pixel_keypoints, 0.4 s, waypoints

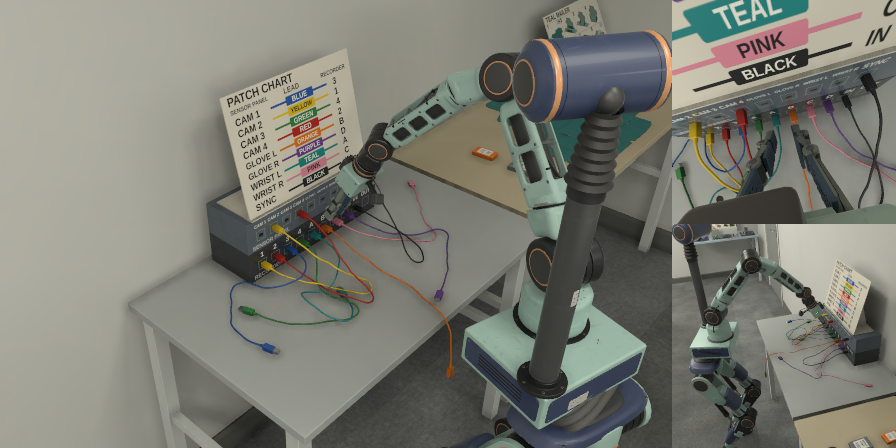R 0 -36 1837, -37 53 77, 68 -41 61, 28. Base. Camera 1149, 0 -82 -57

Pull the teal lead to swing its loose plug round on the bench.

R508445446488501446501489447 B500500500
